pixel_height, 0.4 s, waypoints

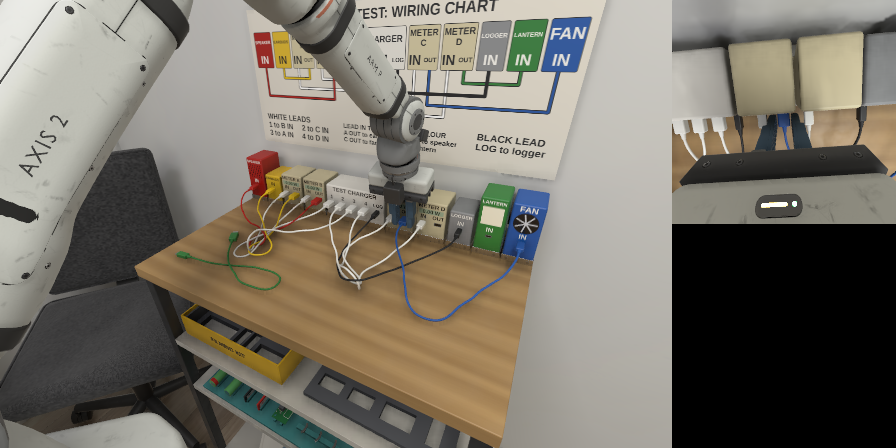R 119 349 613, 13 97 23, 86 0 -50, 20. Base. Camera 398, -2 50 87, 100 5 0

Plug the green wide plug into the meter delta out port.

R400202091500499500510 B500500500
